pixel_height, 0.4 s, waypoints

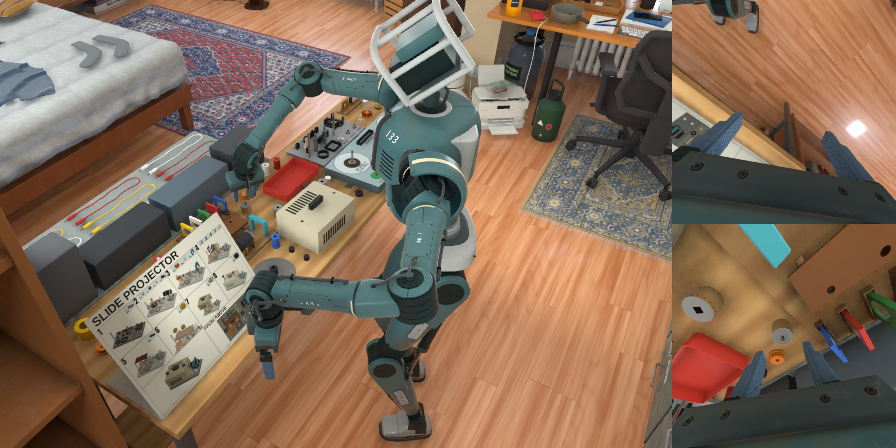R -304 1130 1411, -16 94 30, -88 0 -48, 52. L -150 1050 750, 0 100 0, -4 0 -100, 110. Base. Camera 1201, -1 67 75, 100 1 0

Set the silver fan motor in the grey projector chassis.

R245204029501500500500 L272350150 B500500500
